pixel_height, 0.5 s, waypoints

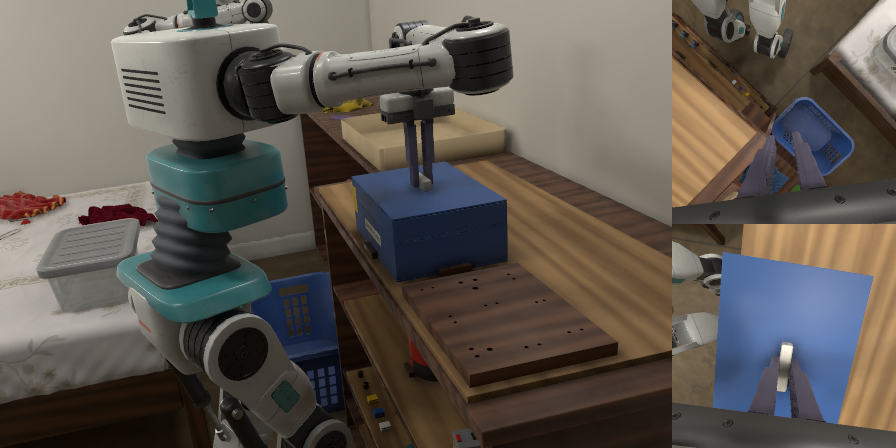R 128 363 1185, 0 100 0, 98 0 22, 15. L -194 295 1638, 0 100 0, -90 0 43, 25. Base. Camera 510, -4 35 94, 99 10 0

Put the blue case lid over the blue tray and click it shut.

R421183136500501500485 L271114215499500500500 B500500500
